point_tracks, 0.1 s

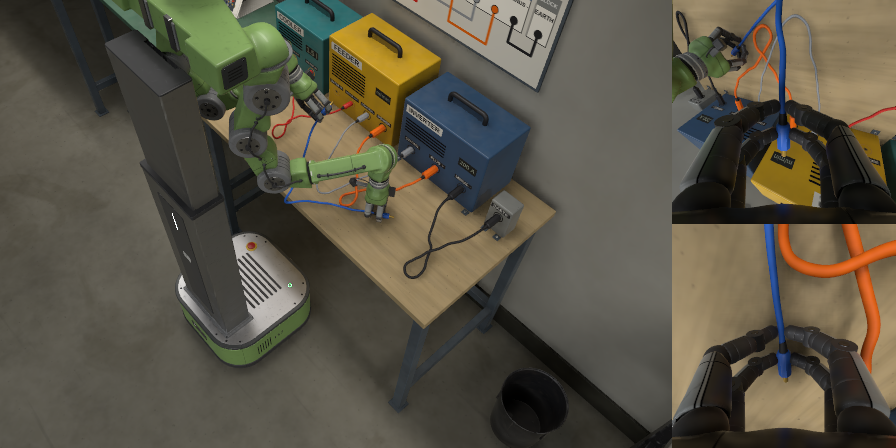R 127 -36 1891, 0 59 80, 28 -77 57, 6, tips 18 -13 143, 18 8 142, -18 13 143, -18 -15 144. L -47 -338 1813, 48 58 65, -57 -36 74, 3, tips 18 7 147, 18 -12 147, -18 -13 146, -18 13 146. Base. Camera 2337, 1 -59 -81
0: (377.2, 187.5, 1.794)
1: (374.0, 214.7, 1.884)
2: (375.9, 208.6, 1.898)
3: (0.018, -0.013, 0.143)
4: (0.018, 0.008, 0.142)
5: (-0.018, 0.013, 0.143)
6: (-0.018, -0.015, 0.144)
10: (299.0, 83.8, 1.734)
11: (317.6, 111.7, 1.821)
12: (321.7, 113.4, 1.804)
13: (0.018, 0.007, 0.147)
14: (0.018, -0.012, 0.147)
15: (-0.018, -0.013, 0.146)
16: (-0.018, 0.013, 0.146)
base: (0.000, 0.000, 0.000)

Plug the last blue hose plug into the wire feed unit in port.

0: (377.2, 187.4, 1.794)
1: (373.6, 216.1, 1.880)
2: (376.4, 207.1, 1.901)
3: (0.018, -0.023, 0.146)
4: (0.018, 0.024, 0.147)
5: (-0.018, 0.025, 0.146)
6: (-0.018, -0.025, 0.147)
10: (298.9, 83.7, 1.734)
11: (317.7, 111.8, 1.820)
12: (321.3, 113.3, 1.805)
13: (0.018, -0.026, 0.125)
14: (0.018, 0.033, 0.113)
15: (-0.018, 0.029, 0.117)
16: (-0.018, -0.029, 0.117)
